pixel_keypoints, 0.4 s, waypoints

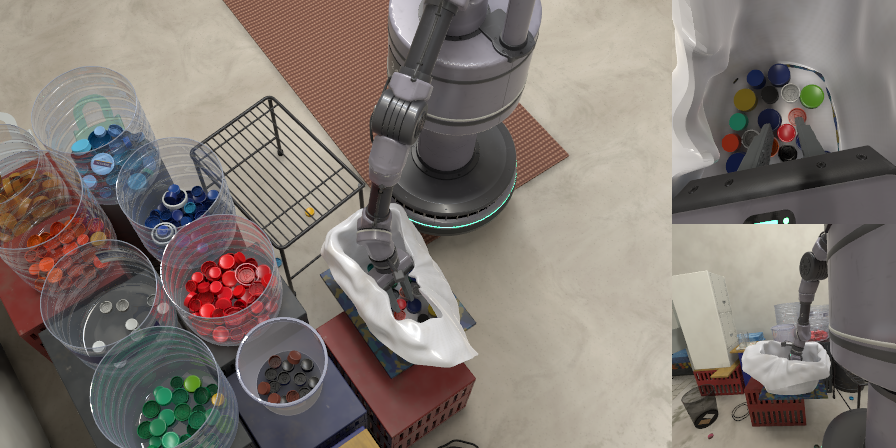R 169 198 2009, 31 69 66, -76 60 -27, 36. Camera 2199, -5 -46 -89

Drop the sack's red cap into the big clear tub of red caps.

R552570502573605502557626502
